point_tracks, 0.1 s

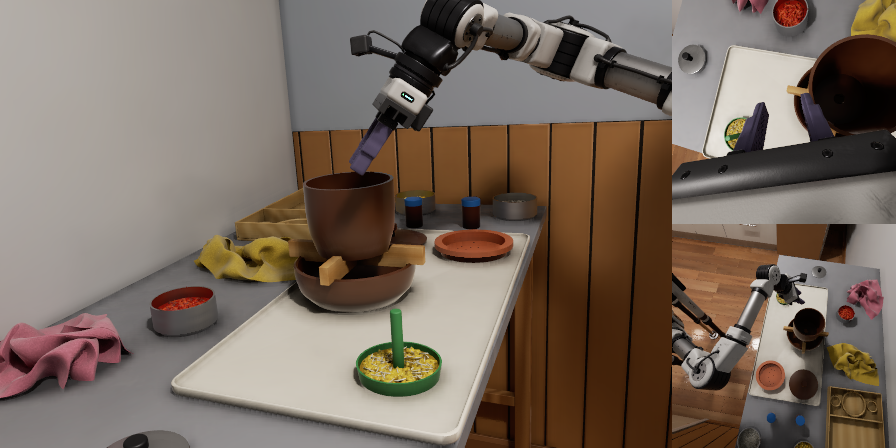R 33 -87 805, -53 82 22, -1 -27 96, 40. Camera 375, -8 -96 -26
0: (406.9, 85.2, 0.778)
1: (360.0, 164.2, 0.776)
2: (358.0, 157.2, 0.834)

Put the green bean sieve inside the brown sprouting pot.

0: (415.6, 104.9, 0.740)
1: (369.2, 189.8, 0.738)
2: (366.0, 180.5, 0.796)
